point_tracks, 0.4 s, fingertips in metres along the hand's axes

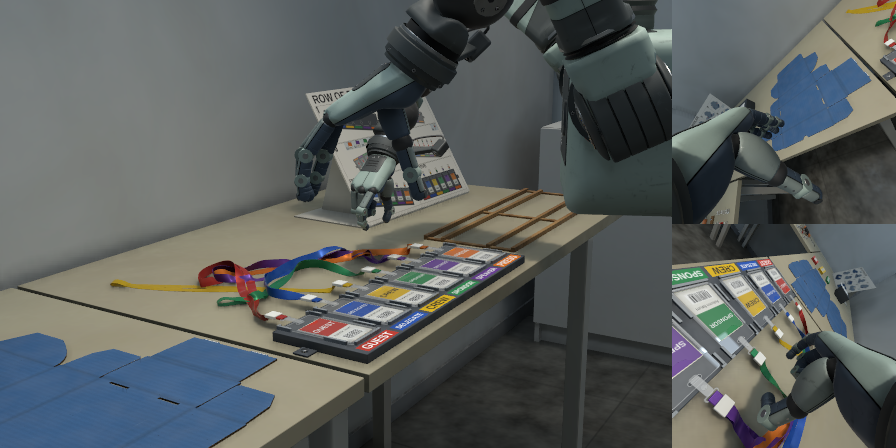R 66 3 1427, 2 97 24, -56 21 -80, 35, tips 13 6 94, 13 72 94, 5 36 62, -8 34 56. L 25 -32 781, 2 97 24, 98 3 -21, 81, tips 13 10 103, 18 -89 104, 3 -90 105, -11 -90 102. Base. Camera 427, -2 -97 -24
0: (374.4, 153.5, 1.398)
1: (383.4, 221.6, 1.449)
2: (366.2, 228.6, 1.404)
3 thumb: (0.013, 0.006, 0.094)
4 index: (0.013, 0.072, 0.094)
5 middle: (0.005, 0.036, 0.062)
6 ring: (-0.008, 0.034, 0.056)
10: (360.7, 53.3, 0.752)
11: (417.8, 188.7, 0.771)
12: (308.9, 186.4, 0.792)
13 thumb: (0.013, 0.010, 0.103)
14 index: (0.018, -0.089, 0.104)
15 middle: (0.003, -0.090, 0.105)
16 ring: (-0.011, -0.090, 0.102)
base: (0.000, 0.000, 0.000)

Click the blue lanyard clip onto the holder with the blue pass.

0: (403.3, 148.0, 1.476)
1: (411.1, 212.6, 1.527)
2: (395.8, 219.1, 1.483)
4 index: (0.013, 0.072, 0.095)
10: (360.6, 53.2, 0.753)
11: (417.7, 188.6, 0.771)
12: (308.8, 186.3, 0.792)
